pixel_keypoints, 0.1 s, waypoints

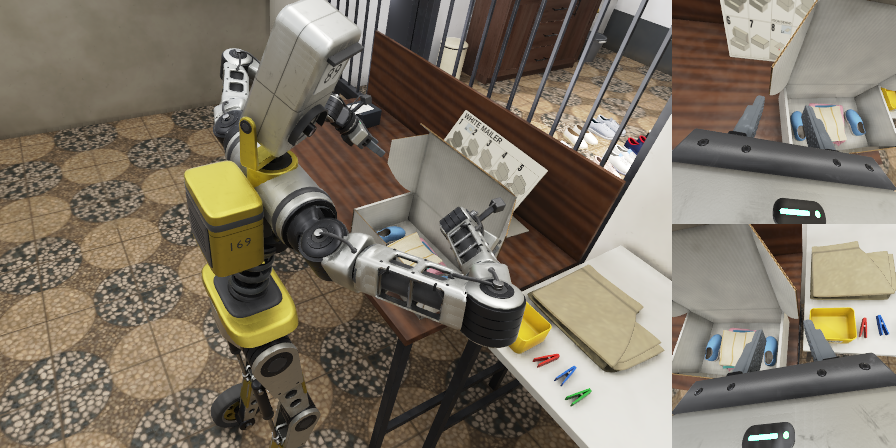R 353 43 1148, 50 19 84, 68 52 -52, 54. L 124 -233 1445, 68 41 61, 27 64 -72, 53. Base. Camera 1824, 8 -76 -64

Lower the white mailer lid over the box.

R640508487634510492664535491 L516341505543385505538369501 B500500500
